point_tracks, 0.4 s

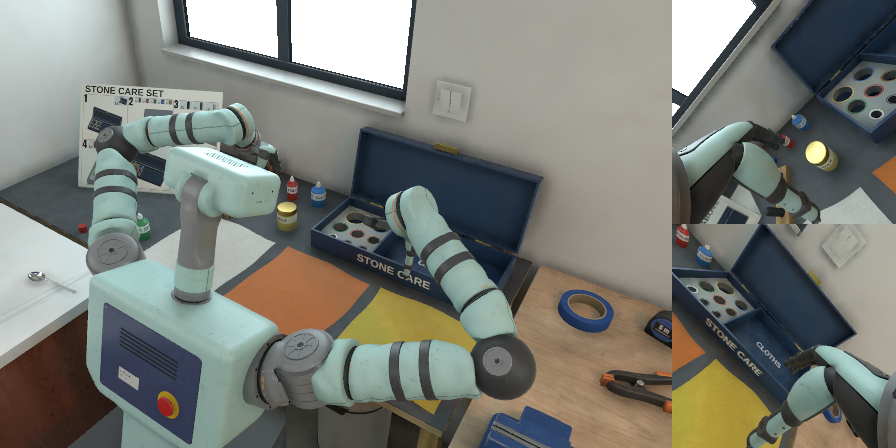R 165 74 1081, -3 82 57, 54 -47 70, 81, tips 13 -10 103, 18 89 104, 3 90 105. L -170 -113 1317, -4 82 57, -46 49 -74, 81, tips 13 8 104, 18 -87 105, 3 -87 105. Base. Camera 849, 3 -82 -57
0: (424.1, 210.0, 1.013)
1: (405.5, 272.9, 1.046)
2: (427.1, 247.0, 1.117)
3: (0.013, -0.010, 0.103)
4: (0.018, 0.089, 0.104)
5: (0.003, 0.090, 0.105)
10: (263.8, 132.0, 1.248)
11: (253.9, 185.9, 1.280)
12: (276.9, 168.3, 1.354)
13: (0.013, 0.008, 0.104)
14: (0.018, -0.087, 0.105)
15: (0.003, -0.087, 0.105)
base: (0.000, 0.000, 0.000)

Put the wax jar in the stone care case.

0: (424.4, 210.2, 1.013)
1: (405.7, 273.0, 1.047)
2: (427.3, 247.2, 1.117)
10: (282.2, 144.1, 1.307)
11: (276.2, 194.6, 1.343)
12: (290.3, 178.4, 1.409)
13: (0.013, -0.007, 0.106)
14: (0.018, -0.079, 0.108)
15: (0.003, -0.082, 0.106)
